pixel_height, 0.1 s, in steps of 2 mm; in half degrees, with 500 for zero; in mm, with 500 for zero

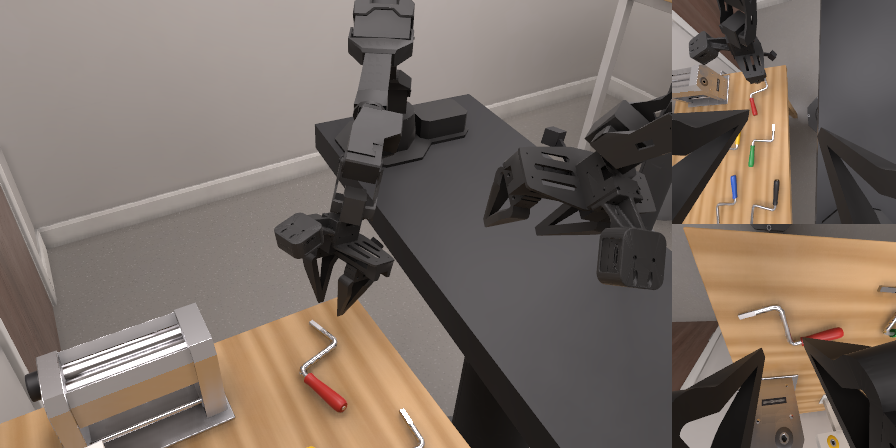R -12 599 586, -21 94 -26, 69 -4 -72, 37. L 189 387 488, -39 84 38, 92 33 20, 66. Camera 1511, 0 62 79, 100 1 0

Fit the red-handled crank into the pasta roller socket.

R329301455 L518225562
